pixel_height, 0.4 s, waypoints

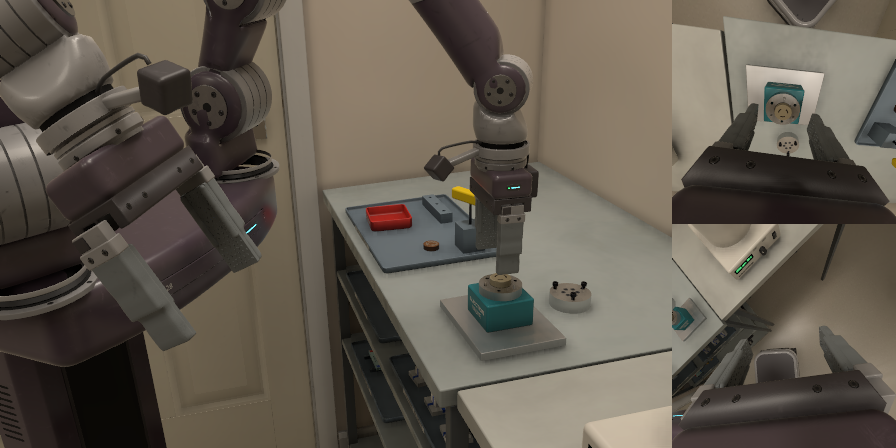R -109 223 433, 48 87 -10, -34 8 -94, 94. L 190 386 807, -1 100 0, -13 0 99, 70. Base. Camera 503, -3 38 92, 100 7 0

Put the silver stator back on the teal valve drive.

R208287280500500500500 L570268057500479500506 B500500500
